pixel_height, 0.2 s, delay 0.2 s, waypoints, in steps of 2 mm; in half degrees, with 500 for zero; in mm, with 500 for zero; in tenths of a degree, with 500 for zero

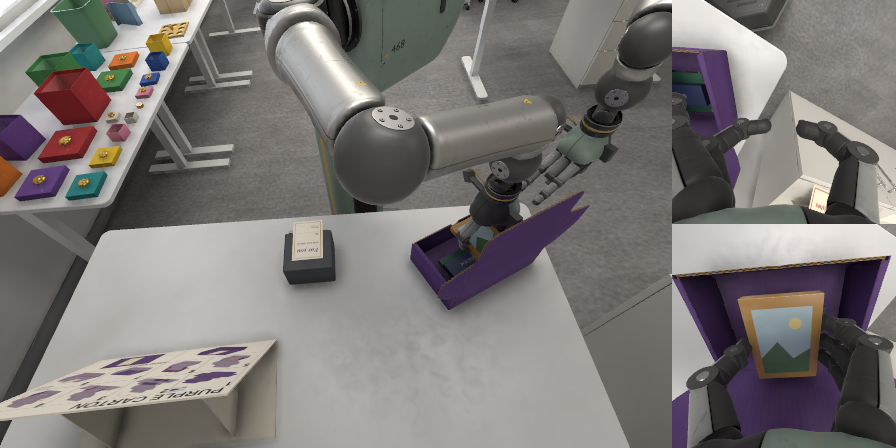R 249 646 401, 1 100 1, 89 -1 45, 74, tips 0 -46 145, 23 46 146, 0 46 146, -23 46 147. L 454 619 523, 0 100 0, 90 0 43, 26, tips 0 22 129, 23 -102 129, 0 -21 130, -23 -102 129. Base. Camera 1566, -9 81 58, 99 11 0

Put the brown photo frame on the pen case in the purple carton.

R478247439500500500486t500521497i500489499m500487499r500486499 L562179473500499500501t500500501i500501501m500499501r500500500 B500500500
